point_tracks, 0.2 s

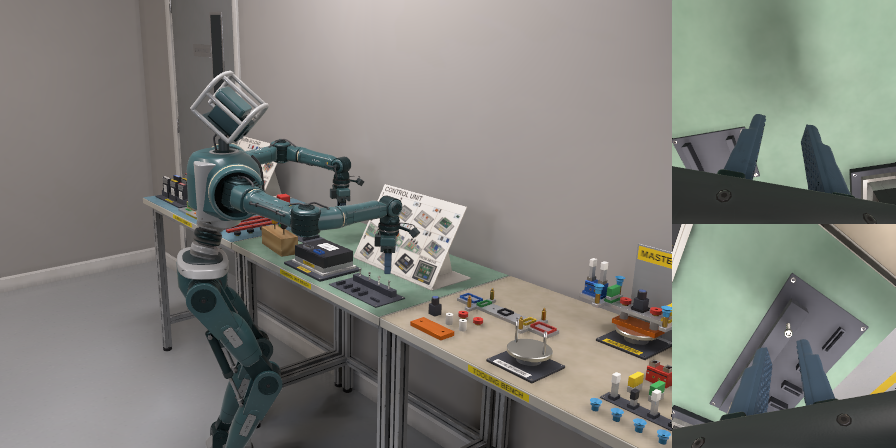R 168 144 2299, -1 95 30, -12 30 -95, 25. L 22 -31 2851, 1 96 27, 23 27 -94, 35. Base. Camera 880, 0 -96 -28
0: (388.1, 232.1, 2.263)
1: (387.3, 265.0, 2.320)
2: (386.5, 269.9, 2.278)
10: (340.4, 186.0, 2.818)
11: (342.2, 217.0, 2.825)
12: (338.9, 213.4, 2.876)
base: (0.000, 0.000, 0.000)

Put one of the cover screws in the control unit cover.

0: (389.0, 233.6, 2.261)
1: (388.6, 266.6, 2.318)
2: (387.7, 271.4, 2.275)
10: (341.0, 186.7, 2.824)
11: (342.8, 217.6, 2.831)
12: (339.7, 214.1, 2.882)
